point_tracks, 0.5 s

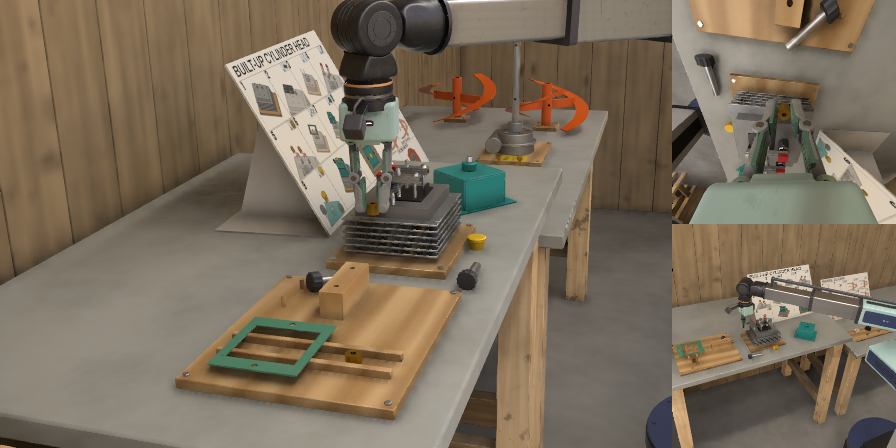R 48 -33 1204, 5 95 32, -98 -2 19, 17. Base. Camera 446, -4 -95 -32
0: (368.1, 110.1, 1.166)
1: (384.8, 198.7, 1.200)
2: (357.6, 198.3, 1.208)
base: (0.000, 0.000, 0.000)

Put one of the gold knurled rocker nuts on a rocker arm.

0: (374.7, 72.8, 1.174)
1: (383.0, 160.4, 1.218)
2: (371.7, 163.3, 1.206)
